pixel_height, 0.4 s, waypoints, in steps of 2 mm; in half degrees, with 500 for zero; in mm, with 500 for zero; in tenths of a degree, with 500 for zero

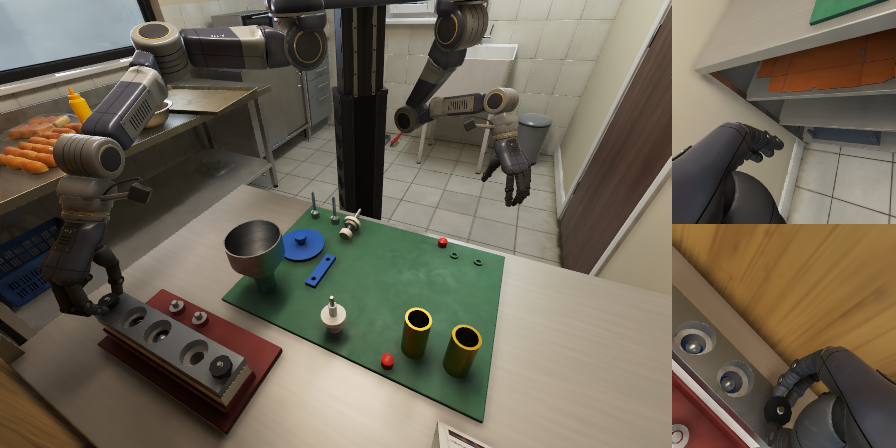R -415 402 326, -1 100 0, -26 0 -97, 22, tips 15 30 124, 24 68 125, 7 67 125, -10 40 60, -21 40 54. L 433 488 734, -2 100 9, -26 -9 96, 96, tips 15 12 123, 21 -106 124, 4 -106 125, -13 -107 122, -28 -104 102. Base. Camera 1321, -3 63 78, 100 6 0

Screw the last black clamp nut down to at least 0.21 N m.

R107296460499558500485t501508498i499495499m499495498r500501497l500501497 L496189416 B500500500
